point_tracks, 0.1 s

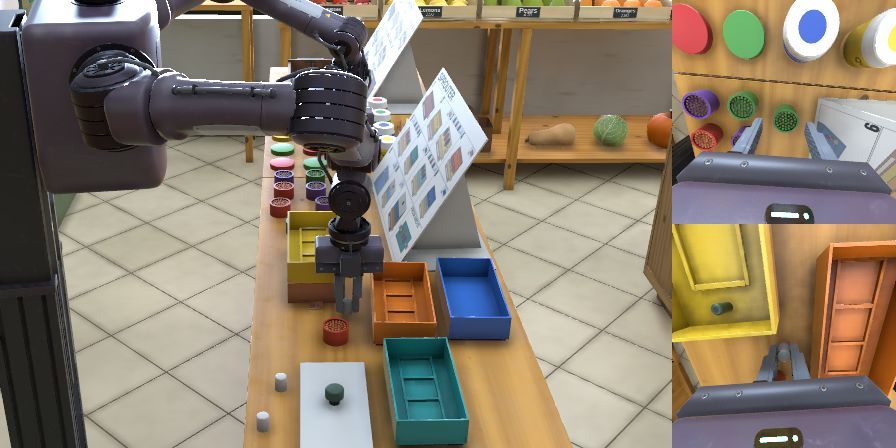R 20 135 1526, -2 89 46, 100 -1 5, 16. L 23 -138 1991, -2 89 45, 100 0 4, 60. Base. Camera 840, 2 -89 -45
0: (348.3, 240.6, 1.472)
1: (335.9, 302.9, 1.526)
2: (357.3, 302.7, 1.527)
10: (346.9, 109.3, 1.937)
11: (363.6, 160.8, 1.992)
12: (327.4, 160.7, 1.989)
base: (0.000, 0.000, 0.000)

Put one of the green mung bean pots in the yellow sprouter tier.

0: (347.3, 216.7, 1.455)
1: (337.1, 280.6, 1.509)
2: (354.0, 280.5, 1.511)
10: (346.7, 109.2, 1.936)
11: (363.5, 160.7, 1.992)
12: (327.3, 160.6, 1.989)
